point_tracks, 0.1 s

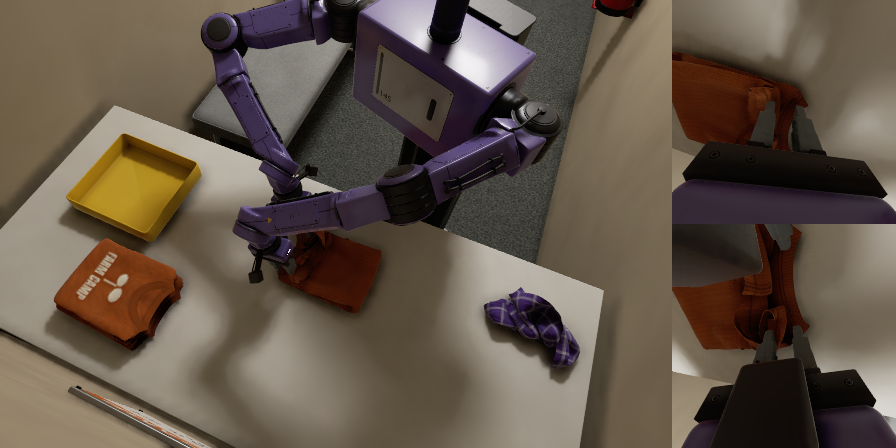R -83 14 1187, 22 69 69, -87 -17 45, 26. L -127 105 1137, 22 50 84, -90 -23 37, 26. Base. Camera 1093, 2 -49 -87
0: (289.7, 194.9, 1.104)
1: (310.6, 230.1, 1.176)
2: (295.7, 227.0, 1.197)
10: (267.7, 243.0, 1.036)
11: (276.3, 262.8, 1.145)
12: (292.1, 267.7, 1.128)
base: (0.000, 0.000, 0.000)

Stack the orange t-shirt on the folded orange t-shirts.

0: (294.6, 190.6, 1.076)
1: (308.4, 225.7, 1.161)
2: (294.5, 221.6, 1.174)
10: (270.8, 239.7, 1.012)
11: (274.9, 258.3, 1.123)
12: (289.6, 263.6, 1.112)
